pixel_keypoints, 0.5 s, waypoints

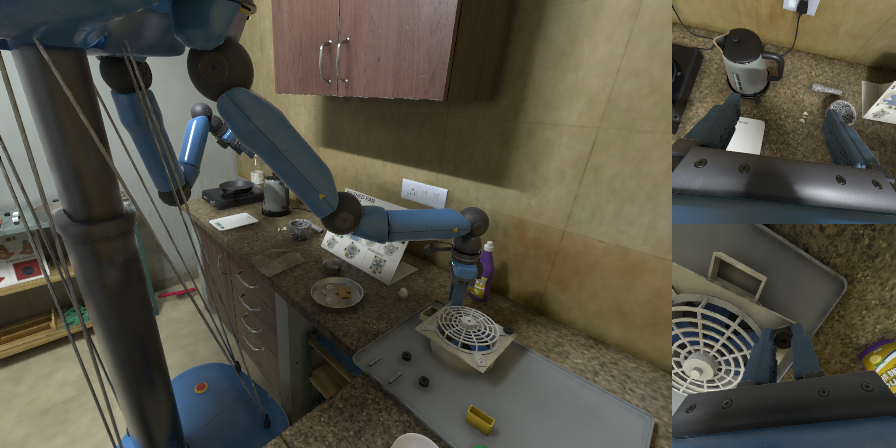R 321 202 839, -3 92 38, 18 -37 91, 21. L -377 -298 1304, 51 48 71, 67 30 -68, 94. Base. Camera 1326, 3 -92 -39

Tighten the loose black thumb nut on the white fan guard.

R626552501613613517623609484 L387363500 B500500500
